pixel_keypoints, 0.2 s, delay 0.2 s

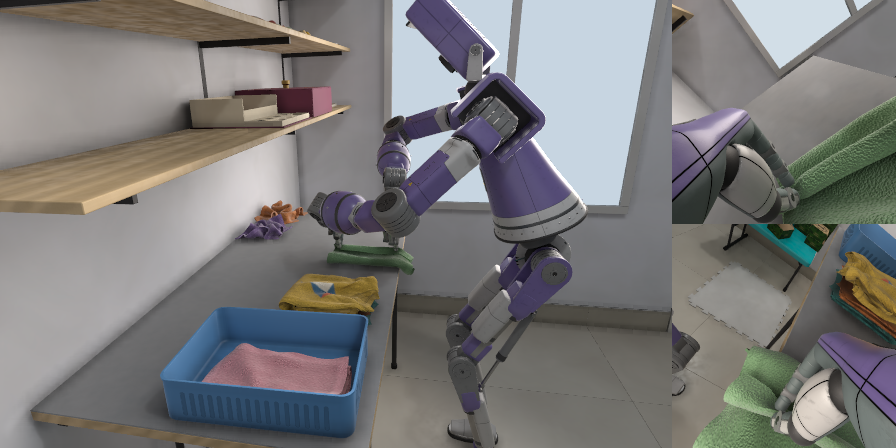R 196 73 1413, 9 86 50, -24 51 -83, 0, tips 14 39 123, 16 55 124, 6 45 64, -10 42 57. L 11 66 1453, 8 86 51, -21 51 -83, 0, tips 16 -38 124, 18 -55 125, 7 -44 64, -10 -42 57. Base. Camera 569, -3 -95 -32

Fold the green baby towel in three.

R558484500559527504558535497t501489501i499510501m500499508r500498509 L499481500502531496503523503t499509500i497489501m500501507r500503509 B500500500
